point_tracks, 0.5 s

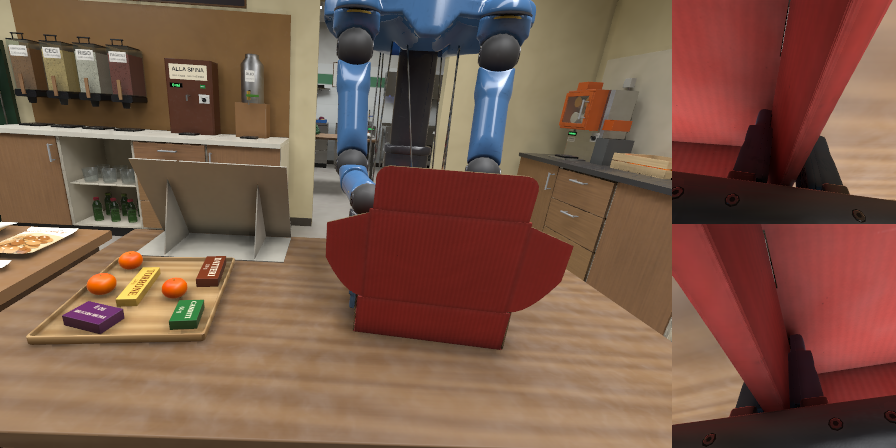R 48 170 753, -10 100 -2, 99 9 -10, 13. L 332 194 721, -2 100 -3, 99 2 -13, 24. Base. Camera 424, 6 -95 -32
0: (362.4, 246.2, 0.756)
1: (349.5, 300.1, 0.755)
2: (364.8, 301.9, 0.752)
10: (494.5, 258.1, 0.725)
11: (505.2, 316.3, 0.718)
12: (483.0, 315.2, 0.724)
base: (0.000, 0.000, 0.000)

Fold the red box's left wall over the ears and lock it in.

0: (361.6, 246.3, 0.756)
1: (350.1, 300.5, 0.755)
2: (362.9, 301.9, 0.752)
10: (493.1, 266.8, 0.731)
11: (503.7, 324.5, 0.724)
12: (482.5, 323.5, 0.730)
